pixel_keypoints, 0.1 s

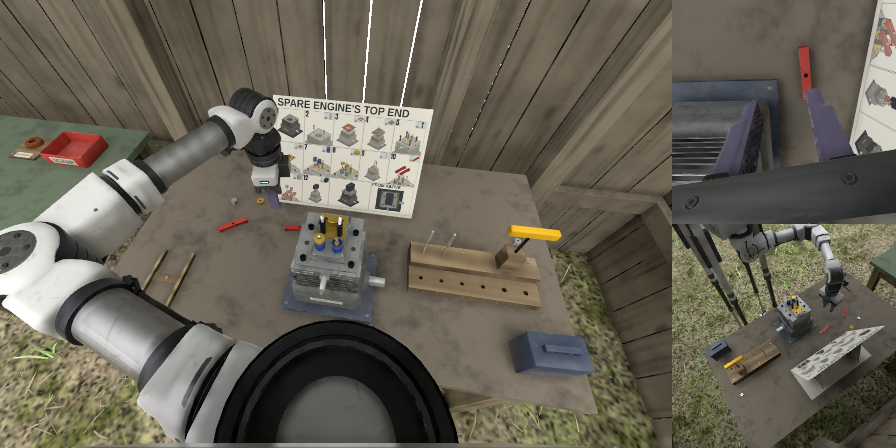R -141 -63 691, 1 59 80, -4 -80 59, 36. Base. Head 0 54. Camera 695, 0 -59 -81

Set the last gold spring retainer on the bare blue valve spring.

R421400596432466586433442582 B500500500
